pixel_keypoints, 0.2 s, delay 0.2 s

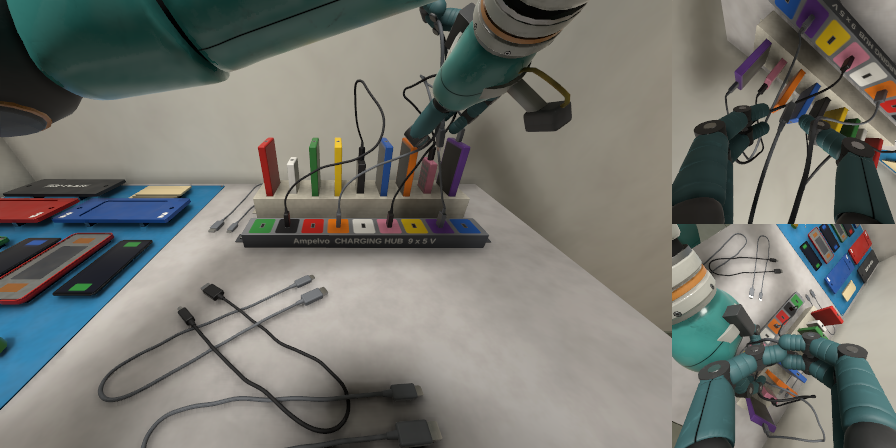R 104 -206 239, -58 68 45, -63 -72 30, 0, tips 0 -6 130, 12 3 130, -12 4 131. L 140 -130 313, 7 11 99, -82 57 -1, 32, tips 0 25 146, 12 -24 147, -12 -24 147. Base. Head 0 33. Camera 260, 0 -84 -54

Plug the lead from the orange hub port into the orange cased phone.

Rt500508495i500494496m500493496 L656240474589367484614341484t500495500i500505500m500505500 B500500500 E500500
